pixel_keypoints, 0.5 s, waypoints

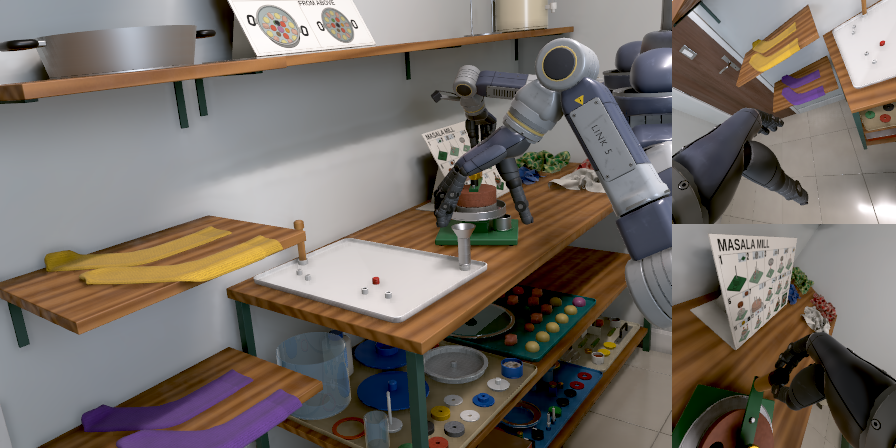R 419 -223 1847, 9 96 27, 49 -28 82, 20, tips 15 29 124, 24 63 125, 6 64 125, -10 41 57, -22 41 52. L 220 -11 918, 10 96 27, 93 1 -36, 96, tips 15 12 123, 21 -106 124, 4 -106 125, -13 -107 122, -28 -104 102. Base. Camera 567, -9 -96 -27

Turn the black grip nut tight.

R637327500642389495636385505t500493500i500508500m500507500r500500502l500499503 L644367500687487500608486500 B500500500
